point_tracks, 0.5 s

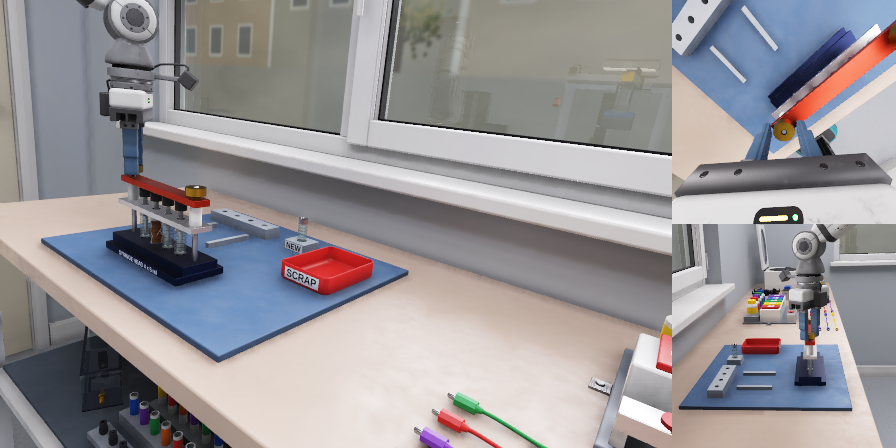R -336 -98 733, -10 96 26, 26 27 -93, 36. Base. Camera 284, 10 -96 -26
0: (131.4, 89.3, 0.702)
1: (135.5, 161.8, 0.759)
2: (129.8, 166.9, 0.707)
base: (0.000, 0.000, 0.000)

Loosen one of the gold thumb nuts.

0: (131.2, 88.0, 0.701)
1: (149.4, 162.7, 0.752)
2: (115.1, 163.5, 0.713)
